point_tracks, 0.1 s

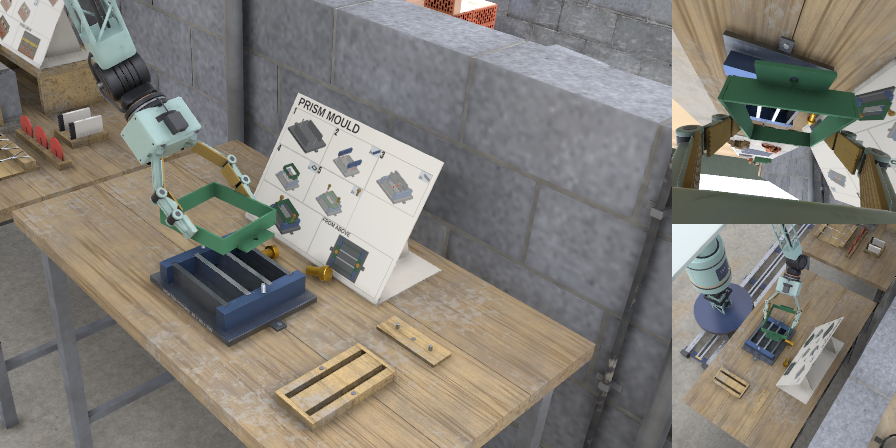R -226 -18 1516, 57 82 -3, 59 -39 70, 149. Base. Camera 912, 5 -85 -52
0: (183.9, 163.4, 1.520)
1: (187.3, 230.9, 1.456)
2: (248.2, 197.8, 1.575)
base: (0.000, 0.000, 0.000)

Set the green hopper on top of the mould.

0: (195.5, 176.6, 1.486)
1: (193.4, 245.2, 1.423)
2: (259.2, 215.5, 1.523)
